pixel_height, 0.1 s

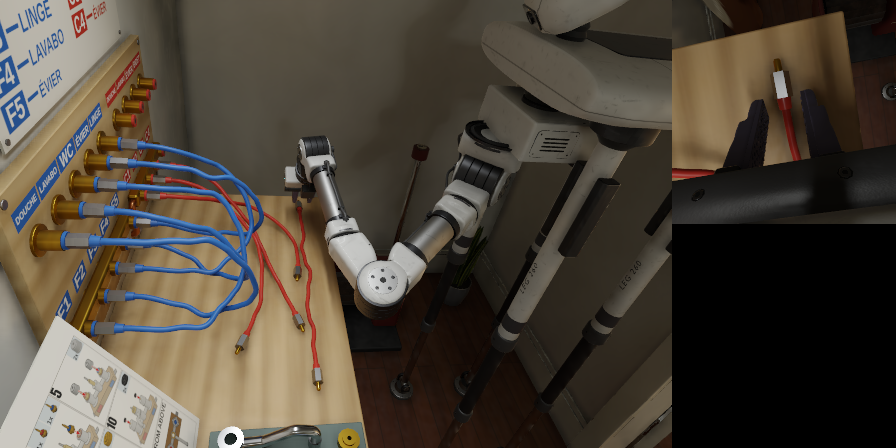R -12 654 978, -9 89 45, 99 1 16, 29. Camera 709, 7 60 80, 99 -12 0

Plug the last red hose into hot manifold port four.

R299202030500501500500
